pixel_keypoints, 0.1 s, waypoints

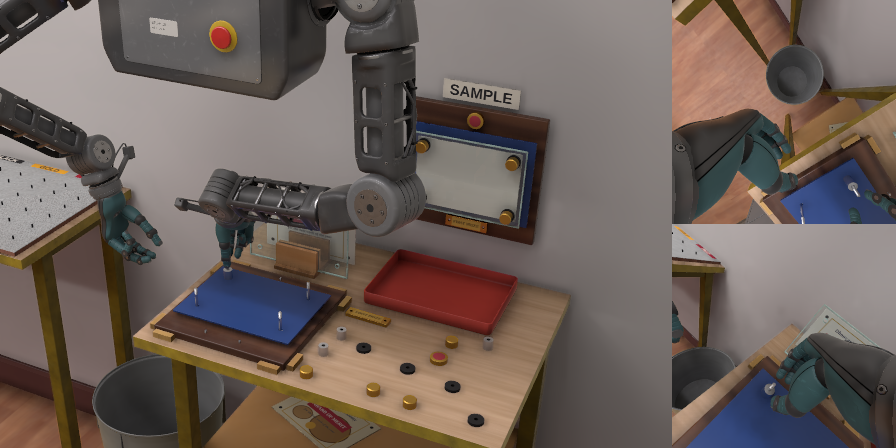R -212 65 1861, -8 87 49, 20 -46 86, 26, tips 15 26 125, 23 67 126, 6 67 126, -10 40 66. L -372 49 1865, 78 63 -8, 47 -66 -59, 30, tips 15 -24 125, 24 -69 125, 6 -70 126, -10 -40 66. Base. Camera 1025, 1 -88 -47

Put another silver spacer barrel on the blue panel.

R412468478406556480414541477t500500500i500500500m500500500r500500499 L272480500320524501312545499t500500500i500501501r500499499 B500500501
